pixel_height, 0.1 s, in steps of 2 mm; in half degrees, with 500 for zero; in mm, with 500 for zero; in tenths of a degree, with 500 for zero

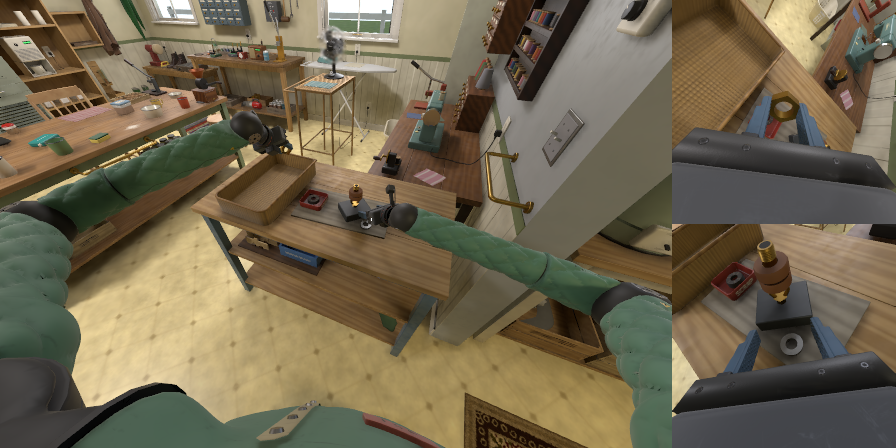R 131 577 640, -35 55 76, 91 0 42, 71. L -192 399 790, 30 65 70, 92 -39 -3, 35. Base. Camera 1488, 0 71 70, 100 0 0

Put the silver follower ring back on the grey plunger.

R369216439500500500503 L284148544500500500465 B500500500
